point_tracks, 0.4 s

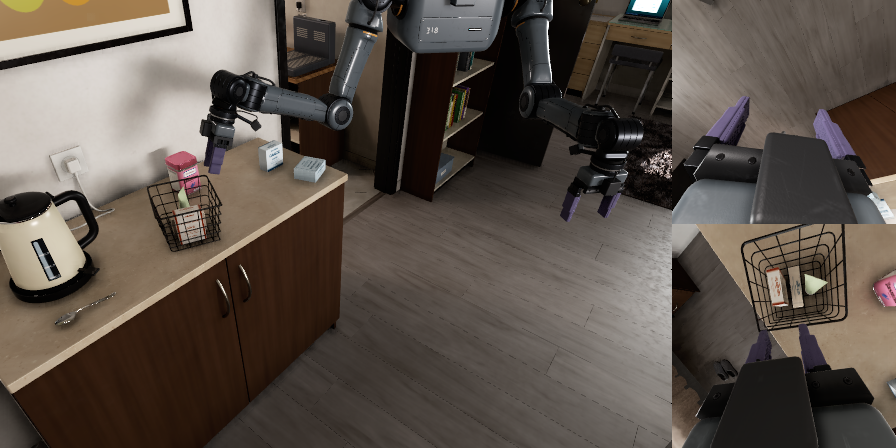R -327 -154 1161, -30 89 36, -46 -46 76, 42. L 614 -28 1084, -2 81 59, -98 9 -17, 94. Base. Camera 776, 2 -81 -59
0: (220.5, 120.6, 1.119)
1: (214.1, 168.9, 1.138)
2: (208.4, 160.6, 1.185)
10: (602.9, 169.0, 1.013)
11: (563.6, 213.9, 1.075)
12: (604.7, 209.7, 1.093)
base: (0.000, 0.000, 0.000)

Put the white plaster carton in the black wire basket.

0: (220.6, 120.1, 1.118)
1: (214.5, 168.5, 1.138)
2: (208.8, 160.1, 1.185)
10: (602.8, 169.1, 1.013)
11: (563.6, 214.0, 1.075)
12: (604.7, 209.8, 1.094)
